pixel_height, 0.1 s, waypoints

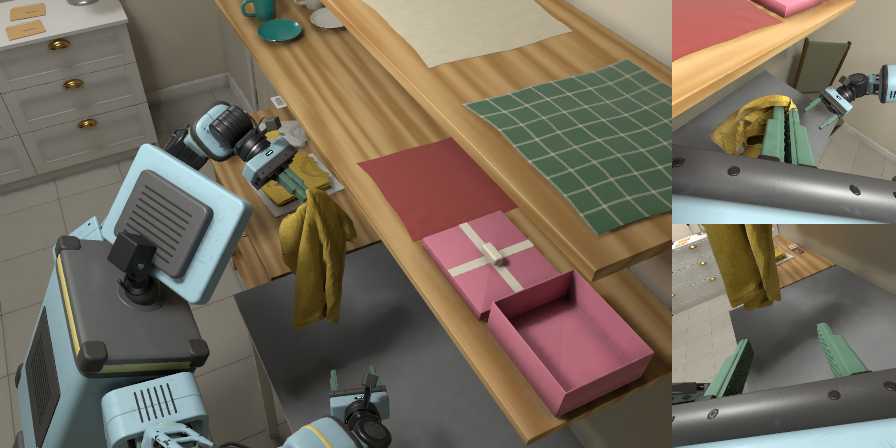R 10 1173 731, -10 37 92, 99 0 11, 70. L -85 897 986, 73 43 -54, -60 0 -80, 3. Base. Camera 1449, -2 71 71, 100 2 0

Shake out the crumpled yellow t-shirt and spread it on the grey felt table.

R352374276500500500500 L303192554500499500500 B500500500
